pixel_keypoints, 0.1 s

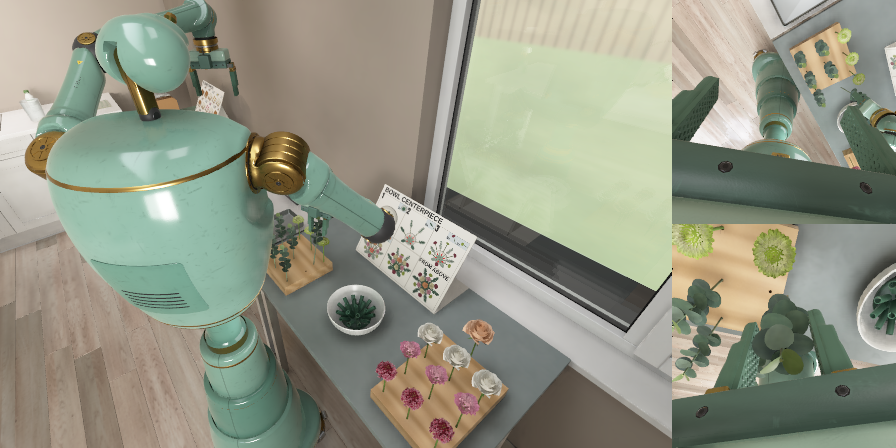R -63 20 1208, -7 82 58, 89 31 -34, 43. L -374 -418 1099, 3 80 60, 100 3 -9, 110. Base. Camera 1816, -3 -79 -61

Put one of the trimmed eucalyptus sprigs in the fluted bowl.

R501457512489501499502508500 L372239500
